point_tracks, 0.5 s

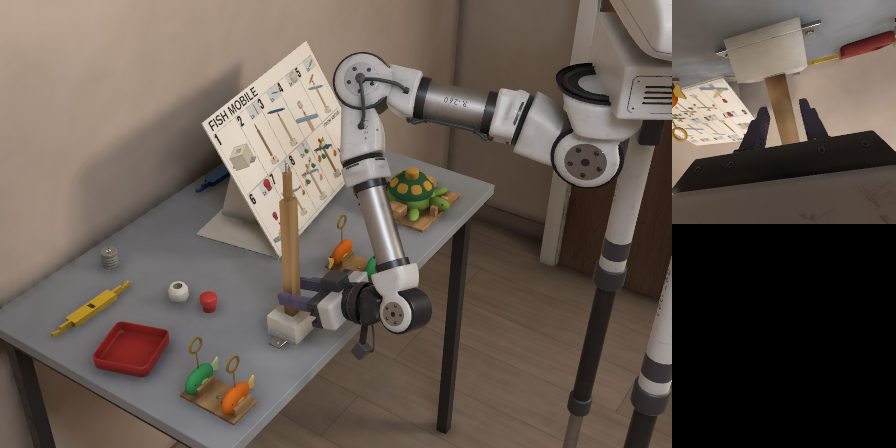R -70 114 1516, -80 -9 60, -56 47 -68, 42. Base. Camera 1040, 0 -82 -57
0: (350.7, 300.2, 1.445)
1: (304.3, 280.9, 1.538)
2: (282.6, 299.8, 1.495)
base: (0.000, 0.000, 0.000)

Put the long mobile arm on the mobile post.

0: (355.4, 291.7, 1.428)
1: (312.4, 269.6, 1.529)
2: (282.0, 295.6, 1.470)
